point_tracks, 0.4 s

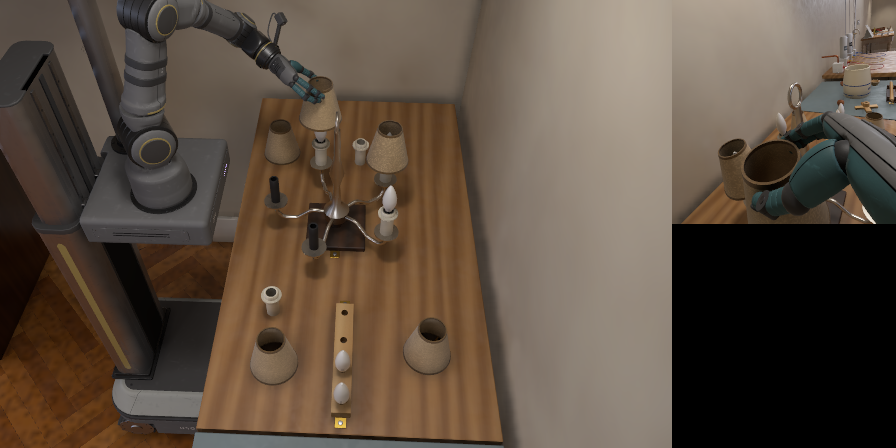R -45 -320 1371, 82 28 50, 14 75 -65, 60, tips 13 8 104, 17 81 106, 3 80 105. Base. Camera 1165, 1 -65 -76
0: (270.7, 63.7, 1.311)
1: (313.7, 75.2, 1.397)
2: (317.9, 95.6, 1.345)
3: (0.013, 0.008, 0.104)
4: (0.017, 0.081, 0.106)
5: (0.003, 0.080, 0.105)
base: (0.000, 0.000, 0.000)

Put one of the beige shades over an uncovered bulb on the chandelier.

0: (272.5, 85.2, 1.355)
1: (314.5, 96.8, 1.436)
2: (317.8, 113.5, 1.394)
3: (0.012, 0.015, 0.104)
4: (0.018, 0.082, 0.107)
5: (0.004, 0.074, 0.105)
